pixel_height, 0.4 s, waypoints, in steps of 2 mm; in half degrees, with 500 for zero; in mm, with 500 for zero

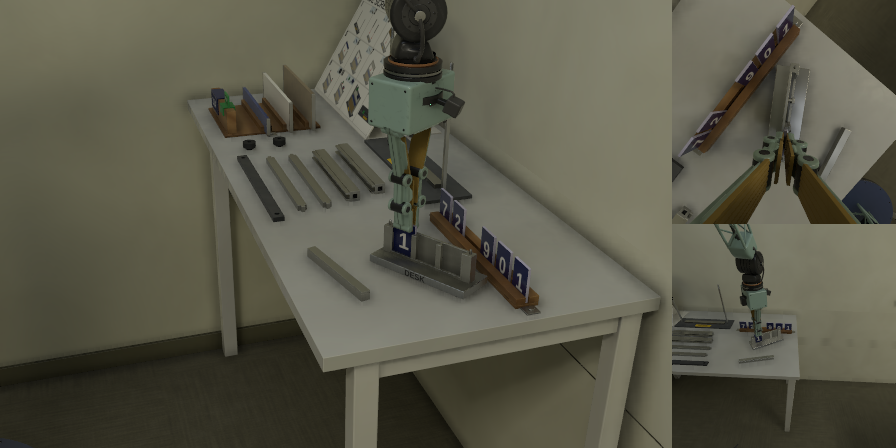R 119 596 1258, 0 100 0, -66 0 -75, 3. Camera 1485, 0 44 90, 100 0 0

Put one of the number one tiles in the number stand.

R405216444500500500514
